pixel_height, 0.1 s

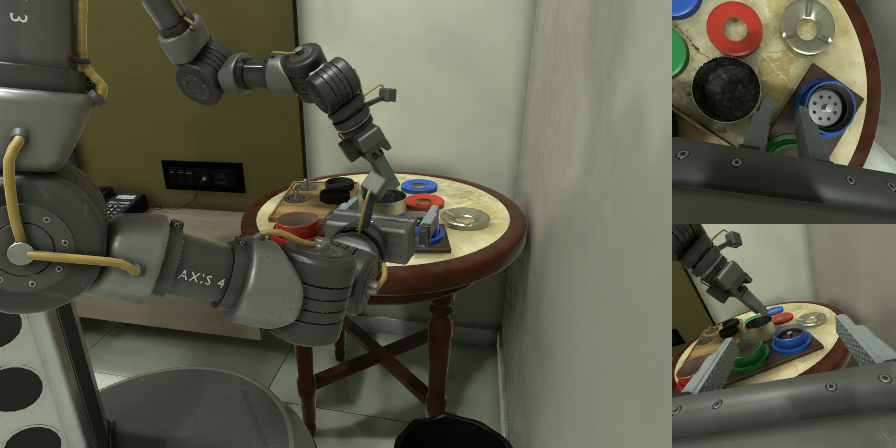R 72 262 678, 38 0 92, 92 0 -38, 110. L 90 289 909, 48 87 13, 28 0 -96, 27. Base. Camera 532, -1 38 92, 100 4 0

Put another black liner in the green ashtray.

R391209270 L371175238501487500500 B500500500
